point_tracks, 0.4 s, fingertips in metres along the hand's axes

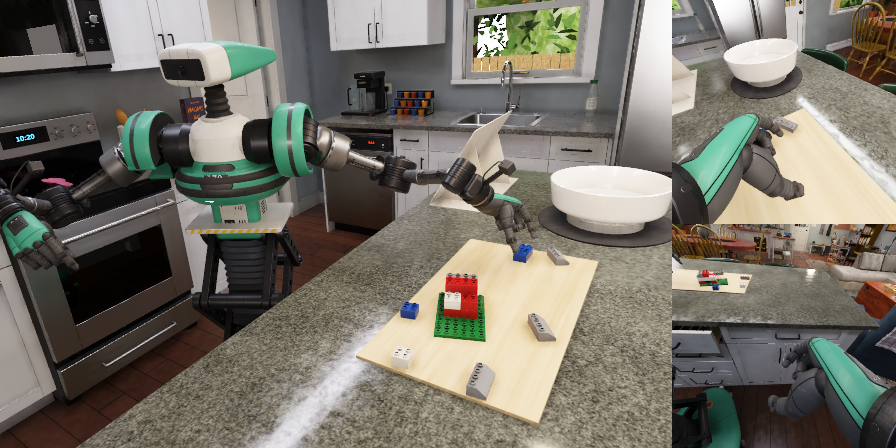R -565 77 987, 46 67 58, 57 28 -78, 31, tips 15 15 124, 15 79 125, 7 44 74, -10 40 66, -21 39 60. L 432 37 1062, 42 91 -3, -70 30 -65, 54, tips 15 1 125, 15 -94 125, 6 -44 74, -10 -41 66, -22 -39 60. Base. Camera 1468, -7 -93 -36
0: (21.9, 221.0, 0.917)
1: (68.5, 254.9, 1.007)
2: (71.5, 263.0, 0.967)
3 thumb: (0.015, 0.015, 0.124)
4 index: (0.015, 0.079, 0.125)
5 middle: (0.007, 0.044, 0.074)
6 ring: (-0.010, 0.040, 0.066)
7 little: (-0.021, 0.039, 0.060)
10: (500.8, 191.6, 1.066)
11: (515.8, 244.3, 1.038)
12: (530.1, 234.0, 1.086)
13 thumb: (0.015, 0.001, 0.125)
14 index: (0.015, -0.094, 0.125)
15 middle: (0.006, -0.044, 0.074)
16 ring: (-0.010, -0.041, 0.066)
17 little: (-0.022, -0.039, 0.060)
base: (0.000, 0.000, 0.000)

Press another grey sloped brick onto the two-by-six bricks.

0: (22.0, 221.2, 0.918)
1: (68.6, 255.1, 1.007)
2: (71.6, 263.3, 0.967)
3 thumb: (0.016, 0.015, 0.124)
5 middle: (0.007, 0.044, 0.075)
6 ring: (-0.010, 0.040, 0.067)
7 little: (-0.021, 0.038, 0.060)
10: (514.5, 194.1, 1.082)
11: (536.7, 244.3, 1.061)
12: (540.0, 232.6, 1.122)
15 middle: (0.006, -0.043, 0.073)
17 little: (-0.021, -0.039, 0.059)
